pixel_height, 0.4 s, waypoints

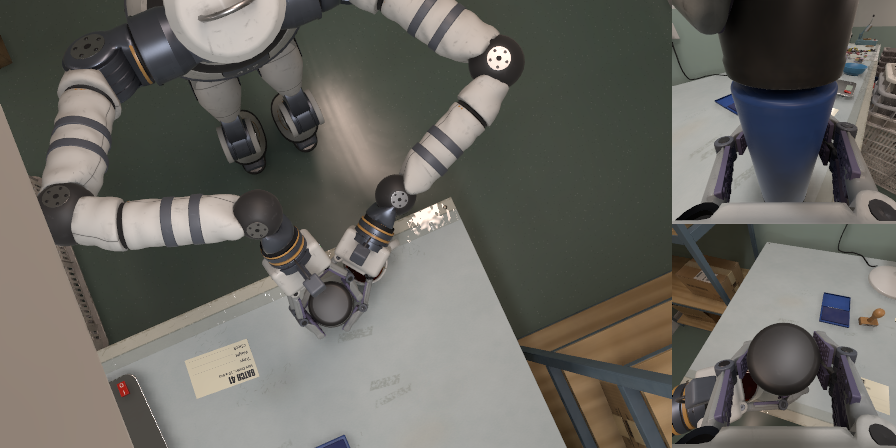R -16 1140 4, 44 70 -55, -78 0 -62, 71. L -25 1248 1, -49 27 -83, -86 0 51, 71. Camera 1378, -1 99 12, 100 1 0

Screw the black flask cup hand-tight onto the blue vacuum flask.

R330308236500565500490 L328309130500500499490
